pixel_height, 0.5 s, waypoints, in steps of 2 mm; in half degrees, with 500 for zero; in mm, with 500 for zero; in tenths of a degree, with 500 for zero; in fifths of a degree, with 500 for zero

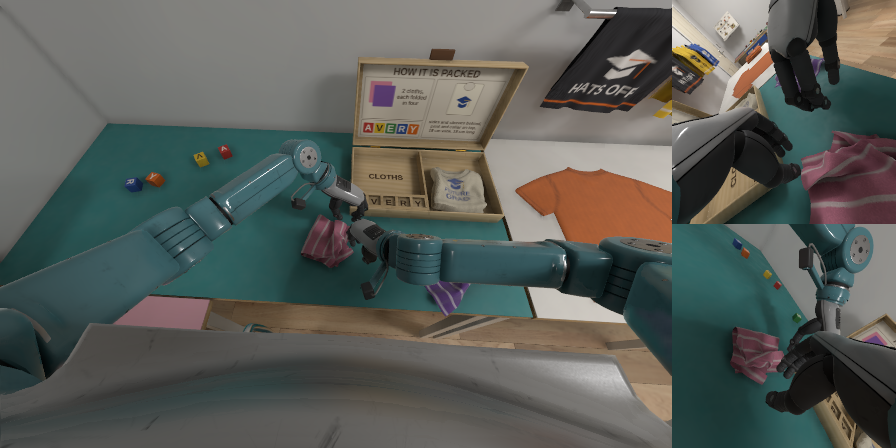R 58 550 247, -3 100 7, -47 -7 88, 32, tips 15 23 124, 21 70 126, 4 71 126. L 30 574 355, 0 100 -4, -100 0 2, 22, tips 15 -28 124, 21 -65 125, 4 -65 125. Base. Head 3 60. Camera 1418, 0 87 50, 100 0 0

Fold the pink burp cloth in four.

R363249431500483500501t500500500i500500500m500499500 L337209432504489500509t500505500i500496500m500497500 B500500500
